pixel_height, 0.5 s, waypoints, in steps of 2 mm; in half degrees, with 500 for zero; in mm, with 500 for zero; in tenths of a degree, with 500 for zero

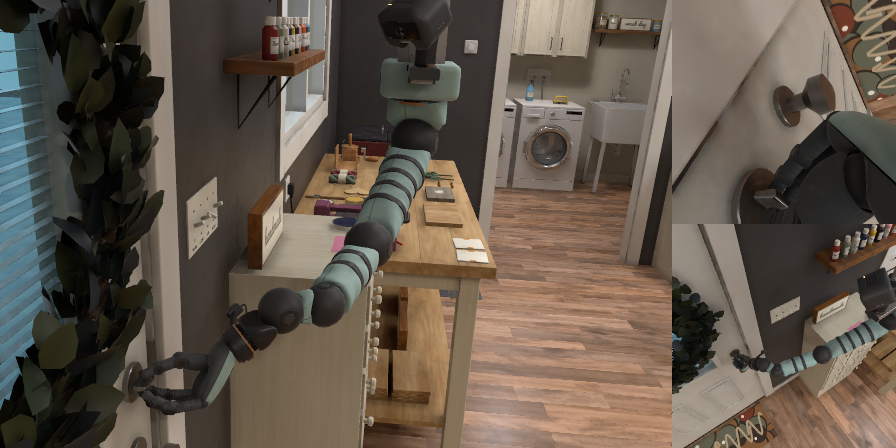R -272 561 884, -94 -8 -34, -2 98 -19, 10, tips 16 32 124, 21 55 126, 5 58 126, -11 55 122, -30 56 109. Base. Camera 1599, 1 31 95, 100 -4 0

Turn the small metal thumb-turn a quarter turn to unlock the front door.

R147383519494502501490t501517495i499489496m500498498r500495499l501496500 B500500500
